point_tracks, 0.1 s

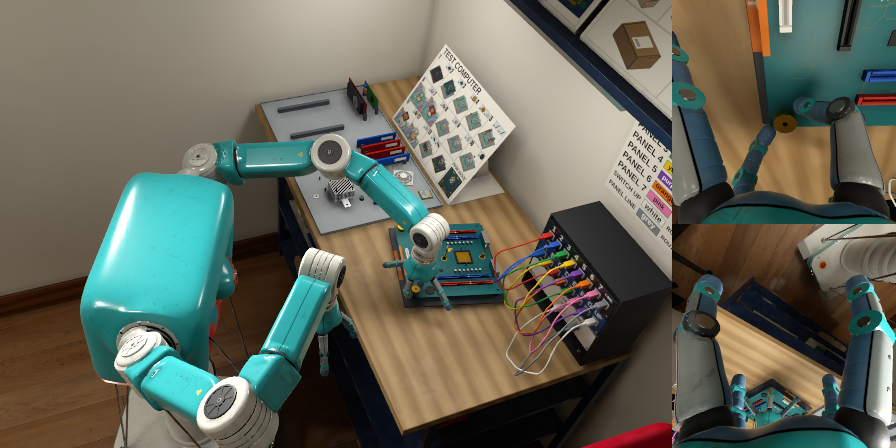R -36 227 1266, -6 68 73, -18 -73 66, 126, tips 0 -73 123, 72 0 123, 0 72 123, -72 0 123. L 200 162 1603, -6 67 74, 65 -54 54, 29, tips 0 21 123, 96 0 109, 0 -21 123, -96 0 108. Base. Camera 1326, 5 -68 -73
0: (319.4, 301.6, 1.178)
1: (323.4, 369.7, 1.217)
2: (311.2, 307.4, 1.314)
3: (0.000, -0.073, 0.123)
4: (0.072, 0.000, 0.123)
5: (0.000, 0.072, 0.123)
6: (-0.072, 0.000, 0.123)
10: (422.1, 257.4, 1.515)
11: (420.1, 281.8, 1.616)
12: (408.8, 293.3, 1.590)
13: (0.000, 0.021, 0.123)
14: (0.096, 0.000, 0.109)
15: (0.000, -0.021, 0.123)
16: (-0.096, 0.000, 0.108)
base: (0.000, 0.000, 0.000)

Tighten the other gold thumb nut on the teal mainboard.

0: (319.2, 301.4, 1.177)
1: (323.4, 369.5, 1.217)
2: (311.2, 307.1, 1.313)
10: (422.4, 257.4, 1.514)
11: (415.7, 280.2, 1.619)
12: (413.4, 295.3, 1.586)
14: (0.095, 0.000, 0.109)
15: (0.000, -0.020, 0.123)
16: (-0.097, 0.000, 0.109)
